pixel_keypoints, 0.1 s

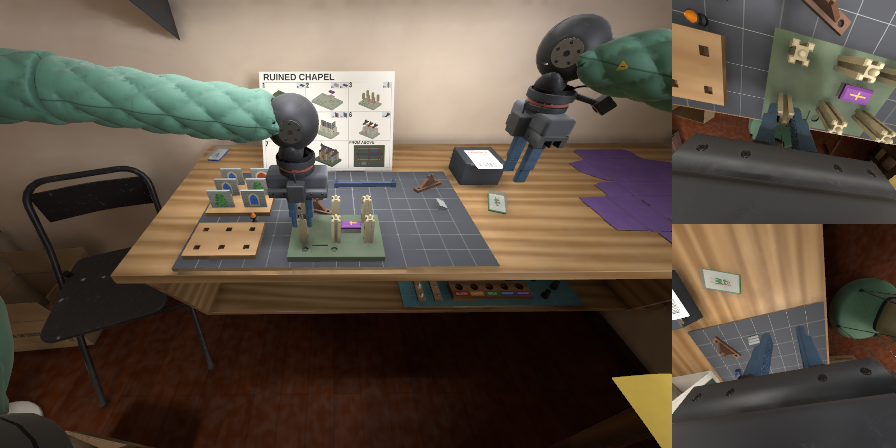R 360 -108 558, 1 76 65, 1 65 -76, 34. L -71 -8 590, 0 76 65, 100 0 0, 19. Camera 463, 0 -76 -65

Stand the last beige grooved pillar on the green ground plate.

R705327500670409500684429500 L460421505471495505462495505
